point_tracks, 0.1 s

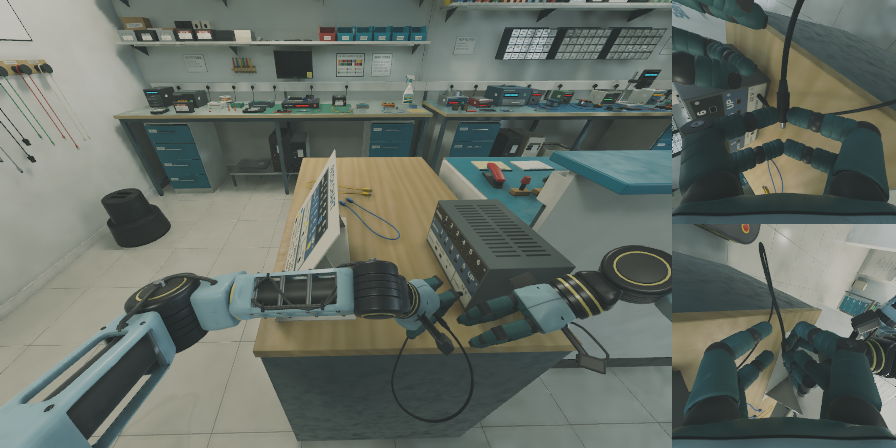R 242 186 401, -75 53 40, -63 -38 -68, 23, tips 19 -20 131, 19 19 131, -19 19 131, -19 -20 131. L 195 174 467, 63 38 68, -64 74 19, 5, tips 19 10 109, 19 -11 109, -19 -6 107, -19 6 107. Base. Camera 1351, 0 -80 -60
0: (551.0, 302.9, 0.352)
1: (476.2, 330.3, 0.415)
2: (470.7, 328.8, 0.386)
3: (0.019, -0.020, 0.131)
4: (0.019, 0.019, 0.131)
5: (-0.019, 0.019, 0.131)
6: (-0.019, -0.020, 0.131)
10: (405.9, 300.0, 0.386)
11: (426.5, 312.9, 0.469)
12: (435.3, 304.7, 0.465)
13: (0.019, 0.010, 0.109)
14: (0.019, -0.011, 0.109)
15: (-0.019, -0.006, 0.107)
16: (-0.019, 0.006, 0.107)
base: (0.000, 0.000, 0.000)

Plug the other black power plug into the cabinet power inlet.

0: (548.7, 304.6, 0.353)
1: (473.9, 330.8, 0.417)
2: (468.3, 329.7, 0.388)
4: (0.019, 0.020, 0.130)
5: (-0.019, 0.020, 0.131)
10: (405.8, 300.1, 0.386)
11: (427.3, 312.1, 0.469)
12: (434.4, 305.5, 0.465)
13: (0.019, 0.006, 0.107)
14: (0.019, -0.006, 0.105)
15: (-0.019, -0.003, 0.105)
16: (-0.019, 0.003, 0.105)
base: (0.000, 0.000, -0.001)
